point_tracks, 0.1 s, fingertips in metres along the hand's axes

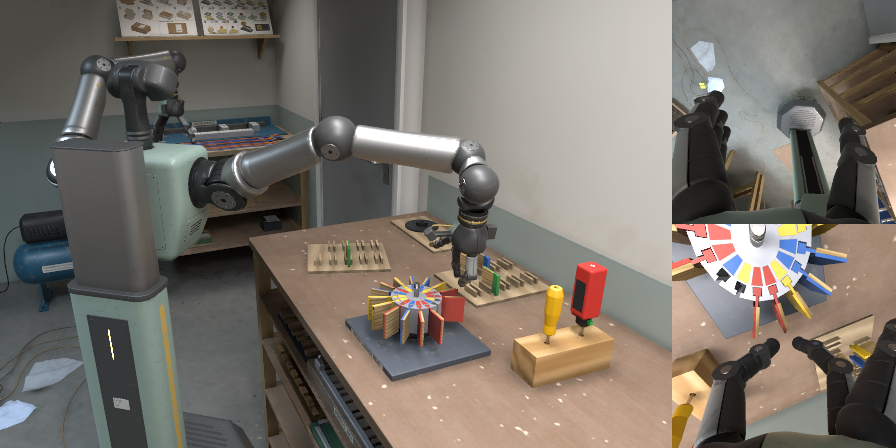R 276 115 1206, -3 83 56, -16 -55 82, 14, tips 0 -14 144, 23 104 128, 0 17 147, -23 104 128. L -591 -311 1992, 1 93 36, 97 8 -24, 126, tips 0 76 145, 23 -74 147, 0 -74 147, -23 -74 147. Base. Camera 678, -1 -94 -35
0: (468.5, 230.5, 1.139)
1: (462.2, 279.9, 1.192)
2: (456.9, 270.2, 1.220)
3 thumb: (0.000, -0.014, 0.144)
4 index: (0.023, 0.104, 0.128)
5 middle: (0.000, 0.017, 0.147)
6 ring: (-0.023, 0.104, 0.128)
10: (169.8, 104.8, 1.950)
11: (191.7, 138.8, 1.975)
12: (156.0, 137.1, 2.010)
13 thumb: (0.000, 0.076, 0.145)
14 index: (0.023, -0.074, 0.147)
15 middle: (0.000, -0.074, 0.147)
16 ring: (-0.023, -0.074, 0.147)
base: (0.000, 0.000, 0.000)

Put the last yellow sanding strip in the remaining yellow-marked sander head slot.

0: (473.2, 220.1, 1.193)
1: (466.0, 268.4, 1.243)
2: (456.5, 259.8, 1.269)
3 thumb: (0.000, -0.016, 0.144)
4 index: (0.023, 0.103, 0.128)
5 middle: (0.000, 0.016, 0.147)
6 ring: (-0.023, 0.103, 0.128)
10: (170.0, 104.9, 1.950)
11: (191.8, 139.0, 1.976)
12: (156.1, 137.2, 2.011)
